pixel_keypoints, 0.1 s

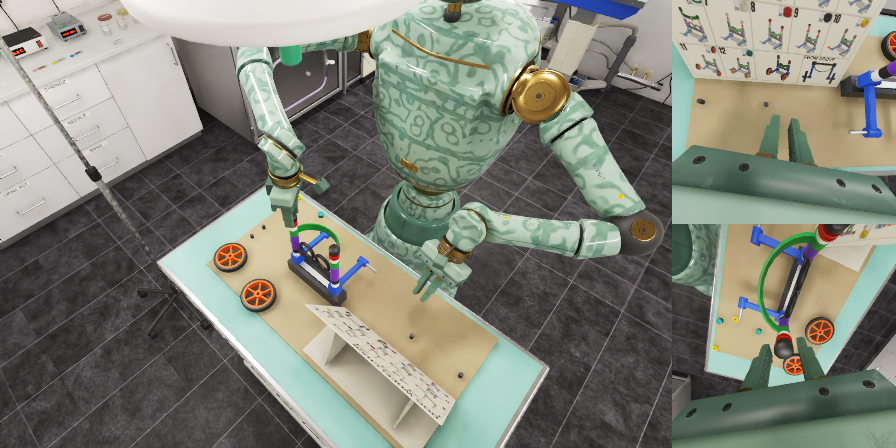R -106 -19 934, 0 64 77, -17 76 -63, 35. L 202 163 922, -40 78 47, -60 -62 51, 14. Base. Camera 958, -2 -62 -78

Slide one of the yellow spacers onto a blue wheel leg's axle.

R450430496452473496457497496 L611545500 B500500500
